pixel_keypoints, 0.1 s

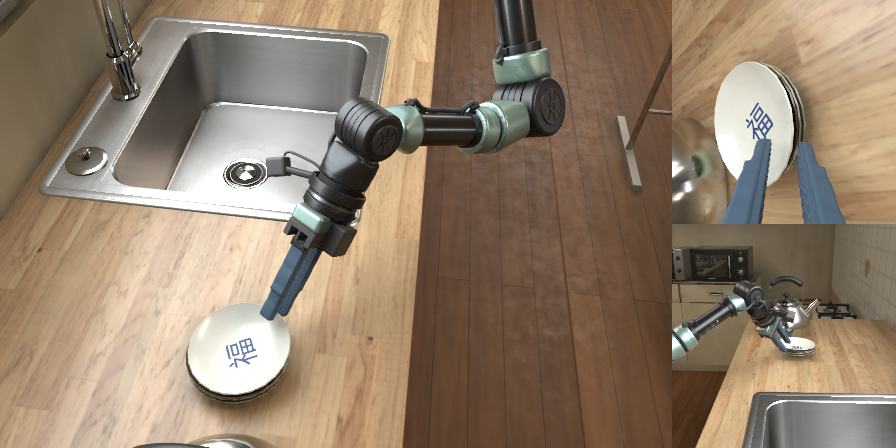R -72 101 789, -45 86 26, 46 -3 89, 20. Camera 704, 0 -68 -74

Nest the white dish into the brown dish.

R488496490434624491451617491
